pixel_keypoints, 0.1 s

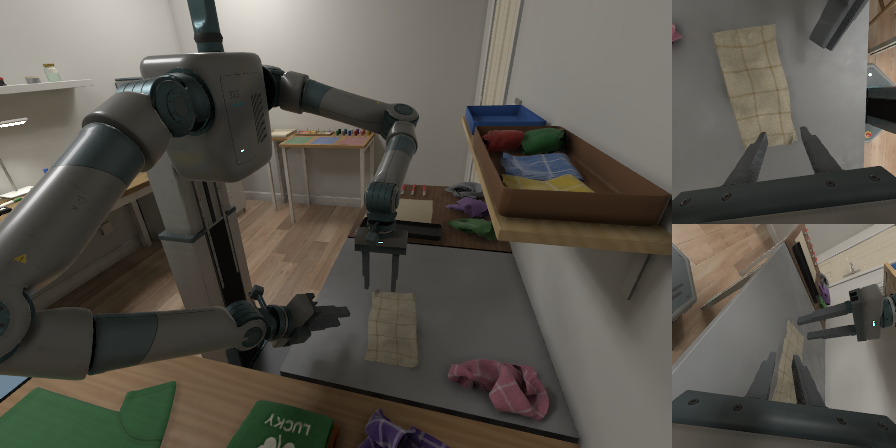R 8 224 771, 69 15 71, 57 -71 -41, 30. L 121 167 879, 5 88 47, -97 -6 22, 60. Camera 1377, -5 -89 -46

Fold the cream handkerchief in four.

R455642521490645513500626512 L543536492
